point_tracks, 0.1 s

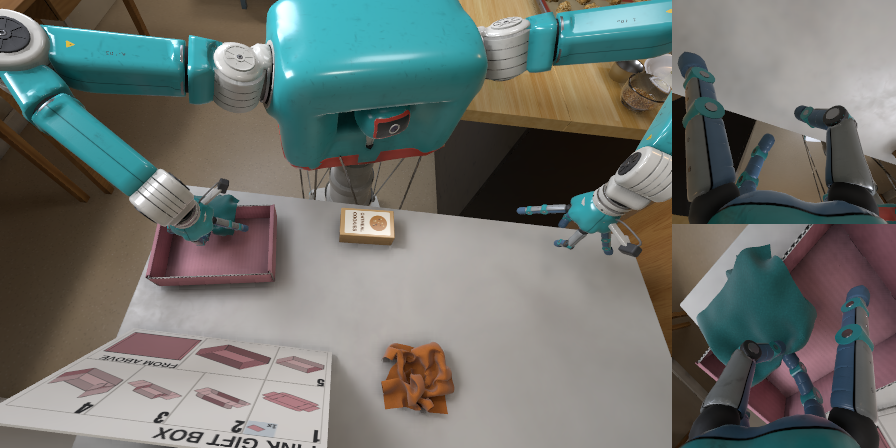R -286 12 716, -6 25 97, 4 97 -25, 0, tips 0 -7 122, 83 0 119, 0 6 121, -75 0 122. L 489 20 699, -5 46 89, -48 77 -42, 36, tips 0 25 123, 92 0 112, 0 -25 123, -96 0 109. Base. Camera 1488, 5 -46 -88
0: (184.9, 213.4, 0.600)
1: (206.2, 224.1, 0.719)
2: (205.6, 232.8, 0.714)
3: (0.000, -0.007, 0.122)
4: (0.083, 0.000, 0.119)
5: (0.000, 0.006, 0.121)
6: (-0.075, 0.000, 0.122)
10: (604.5, 203.8, 0.592)
11: (558.3, 242.4, 0.687)
12: (563.1, 222.2, 0.711)
13: (0.000, 0.025, 0.123)
14: (0.092, 0.000, 0.112)
15: (0.000, -0.025, 0.123)
16: (-0.096, 0.000, 0.109)
base: (0.000, 0.000, 0.000)

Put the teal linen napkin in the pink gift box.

0: (186.3, 218.5, 0.606)
1: (207.2, 231.8, 0.723)
2: (206.5, 240.4, 0.717)
3: (0.000, 0.004, 0.115)
4: (0.084, 0.000, 0.117)
5: (0.000, -0.010, 0.110)
10: (604.5, 203.7, 0.592)
11: (558.3, 242.4, 0.687)
12: (563.2, 222.2, 0.711)
14: (0.096, 0.000, 0.108)
